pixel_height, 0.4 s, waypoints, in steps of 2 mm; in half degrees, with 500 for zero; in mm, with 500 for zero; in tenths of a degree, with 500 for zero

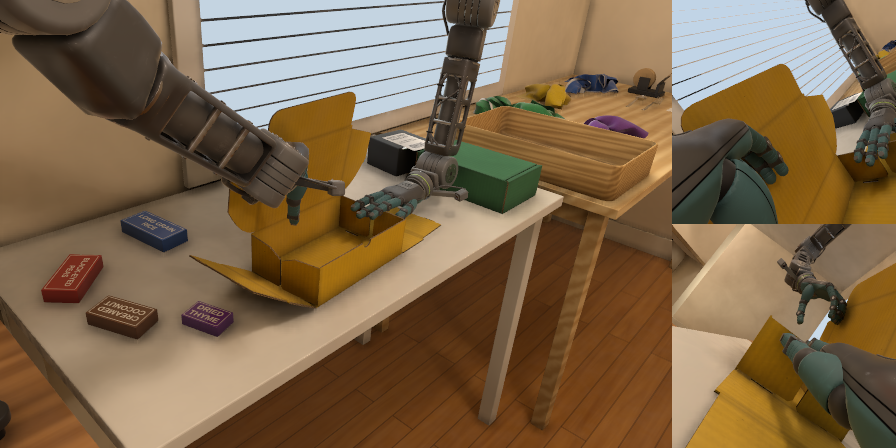R 119 538 991, -41 78 -46, -51 -62 -60, 27, tips 55 104 74, 26 142 98, 4 150 106, -18 145 98. L -48 368 808, 2 87 49, -2 49 -87, 68, tips 15 -5 124, 21 -88 126, 4 -88 125, -12 -88 122. Base. Camera 1271, 2 46 89, 100 -4 0

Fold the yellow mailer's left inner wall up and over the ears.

R385241362504499497485t500500500i507490510m500503496r496493507 L276183455501501500501t500500500m500499500r500500500 B500500500
